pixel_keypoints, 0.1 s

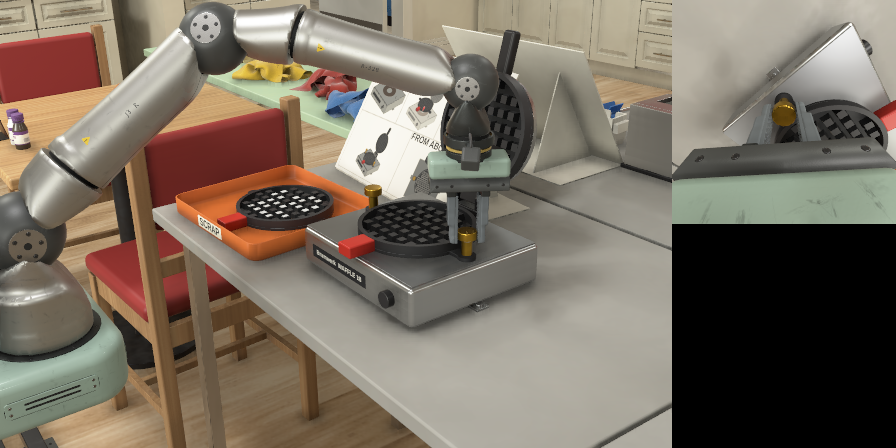R 191 14 1203, 5 92 39, -100 3 5, 28. Camera 607, -4 -92 -40

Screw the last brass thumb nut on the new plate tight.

R630396500650512500609513500
